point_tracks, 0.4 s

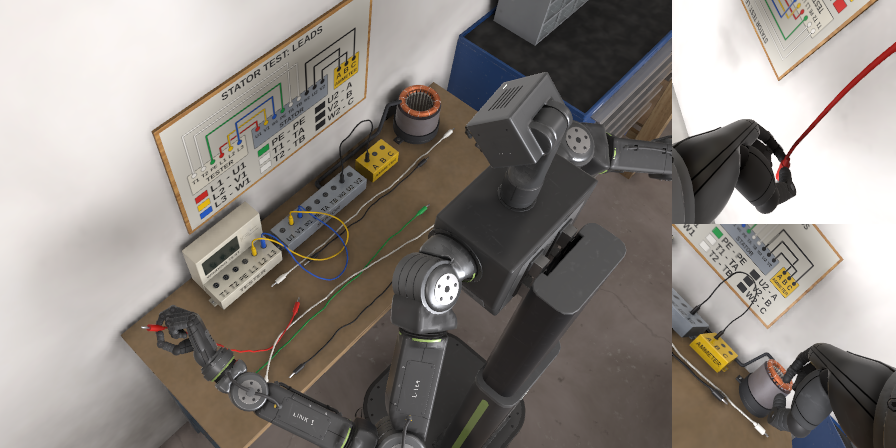R 360 -219 1743, -34 12 93, -66 -74 -14, 8, tips 14 25 90, 15 54 92, 5 36 62, -8 34 55, -18 33 50. L -323 184 1176, -99 -9 -8, -9 99 -4, 1, tips 12 -29 90, 15 -48 92, 5 -38 52, -8 -36 47, -18 -35 42. Base. Camera 2383, 1 -53 -85
0: (497.2, 128.4, 1.631)
1: (474.9, 143.9, 1.745)
2: (468.2, 135.9, 1.741)
3: (0.014, 0.025, 0.090)
4: (0.015, 0.054, 0.092)
5: (0.005, 0.036, 0.062)
6: (-0.008, 0.034, 0.055)
7: (-0.018, 0.033, 0.050)
10: (221.5, 332.0, 1.185)
11: (153.1, 332.5, 1.175)
12: (154.3, 320.4, 1.176)
13: (0.012, -0.029, 0.090)
14: (0.015, -0.048, 0.092)
15: (0.005, -0.038, 0.052)
16: (-0.008, -0.036, 0.047)
17: (-0.018, -0.035, 0.042)
base: (0.000, 0.000, 0.000)

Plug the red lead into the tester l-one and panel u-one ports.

0: (497.2, 128.4, 1.630)
1: (474.9, 144.0, 1.745)
2: (468.1, 135.9, 1.740)
3: (0.014, 0.024, 0.091)
4: (0.015, 0.055, 0.092)
5: (0.006, 0.036, 0.062)
6: (-0.008, 0.033, 0.055)
10: (238.9, 305.5, 1.152)
11: (170.9, 293.9, 1.152)
12: (173.8, 282.8, 1.153)
13: (0.017, -0.042, 0.083)
14: (0.018, -0.036, 0.084)
16: (-0.009, -0.036, 0.047)
